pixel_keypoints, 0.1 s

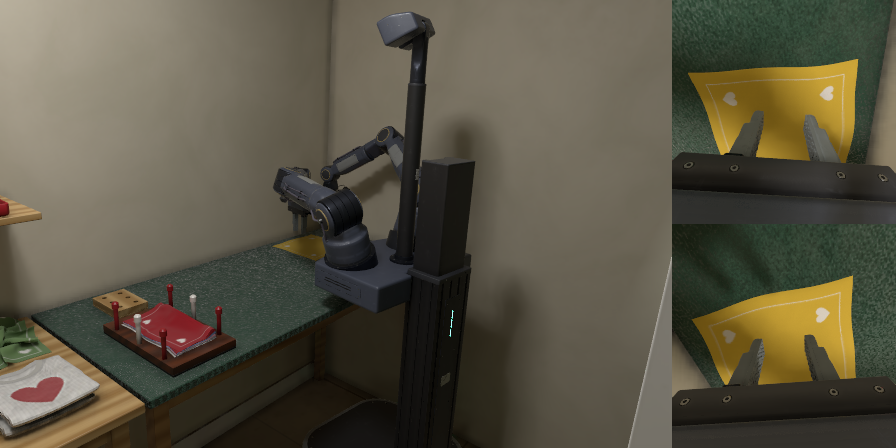R -31 0 2195, -3 96 27, 64 23 -73, 45. L -152 23 2095, -4 96 27, -65 -23 73, 45. Base. Camera 680, 4 -96 -27

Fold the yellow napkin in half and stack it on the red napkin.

R492462503486499502496504503 L463469500458508500468513501
